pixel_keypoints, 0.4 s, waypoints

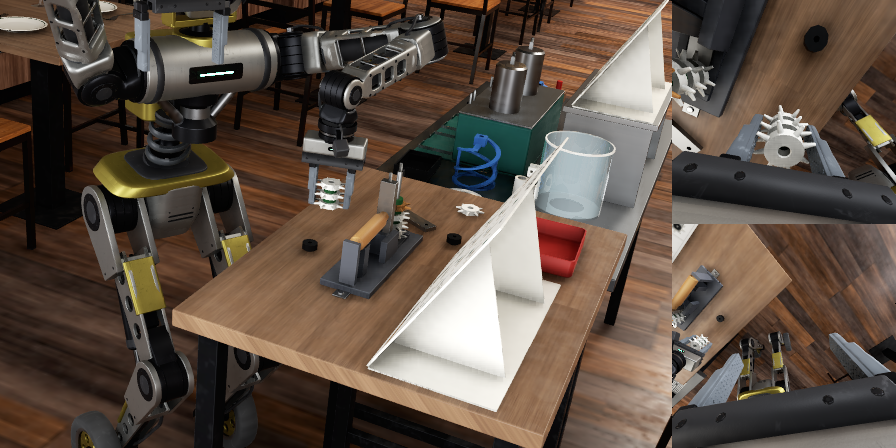R -224 -241 1351, -10 90 42, -80 18 -58, 110. L -12 -46 1714, -10 90 42, -98 -15 9, 53. Base. Camera 741, 10 -90 -42

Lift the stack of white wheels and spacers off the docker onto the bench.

R348135500 L497403511477489510504496511 B500500500
